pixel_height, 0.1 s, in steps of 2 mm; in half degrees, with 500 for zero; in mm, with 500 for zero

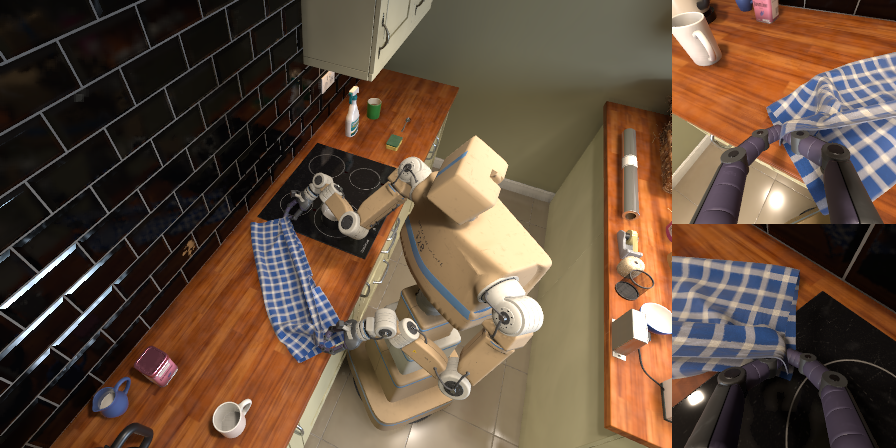R -185 1234 1064, -68 69 -25, -34 0 94, 0, tips 0 -4 146, 0 7 148. L -11 1170 471, -79 62 -2, -3 0 100, 0, tips 0 4 146, 0 -7 147. Camera 2165, 2 77 64, 100 -3 0

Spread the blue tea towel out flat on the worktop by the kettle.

R285215465500500500500t500524485i500462473 L321340497500500500500t500475485i500539473
